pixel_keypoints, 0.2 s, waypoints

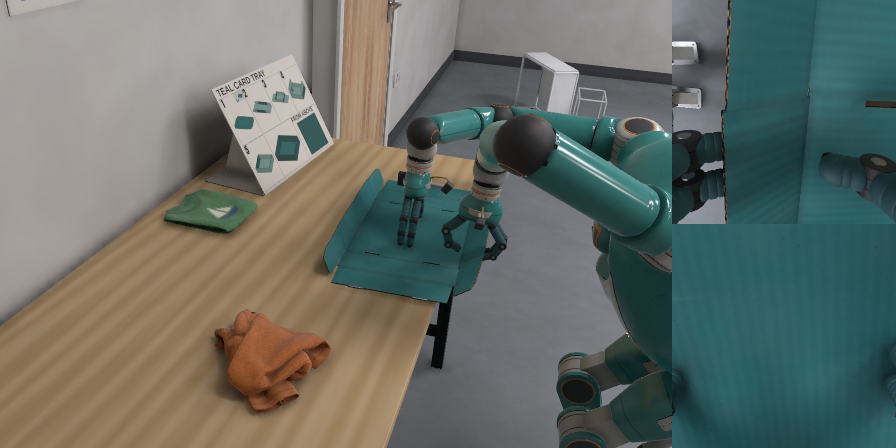R 184 4 1508, -3 88 48, -33 45 -83, 126, tips 0 -74 146, 12 74 147, -12 74 147. L 292 66 1381, -11 86 50, -95 -24 19, 41, tips 0 28 129, 12 -30 132, -12 -30 132. Base. Camera 1548, 3 -87 -48

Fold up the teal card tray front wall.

R580437502582485499569525505t500503501i500497501m500499500 L633465502615534500636540501t500500500i500507497m500506498 B500500500
